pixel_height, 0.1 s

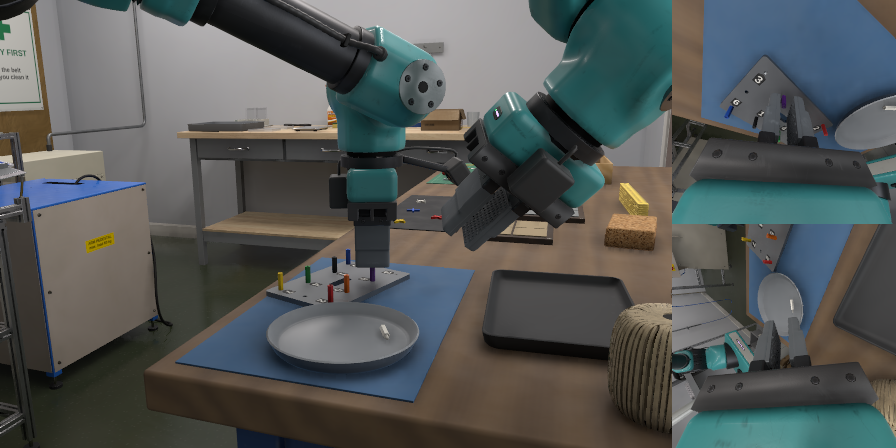R 109 111 491, -61 73 32, 79 61 11, 14. L 38 185 656, 0 100 0, -5 0 -100, 13. Camera 224, 0 22 98, 100 2 0

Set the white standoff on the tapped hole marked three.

L367238057499494496500
